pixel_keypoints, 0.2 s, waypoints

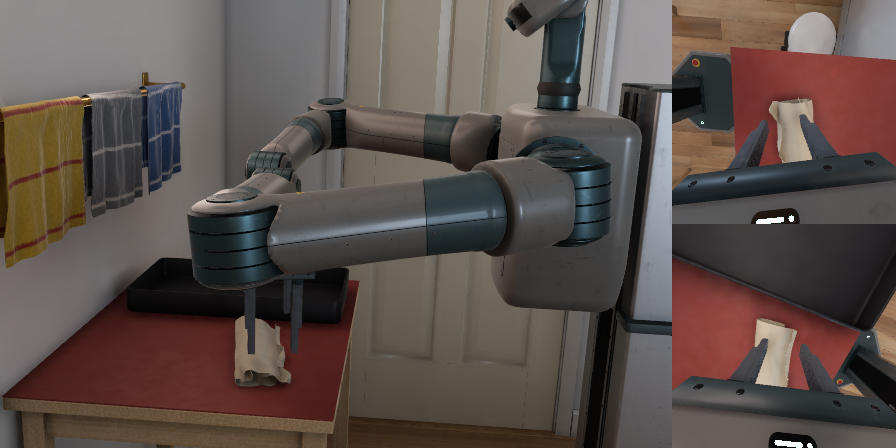R -129 155 1424, -3 97 23, 99 0 13, 59. L -104 199 1242, -3 97 23, -99 0 -14, 59. Base. Camera 539, 3 -97 -23

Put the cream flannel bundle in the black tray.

R422530505399621505443619505 L425579490400685490451682491
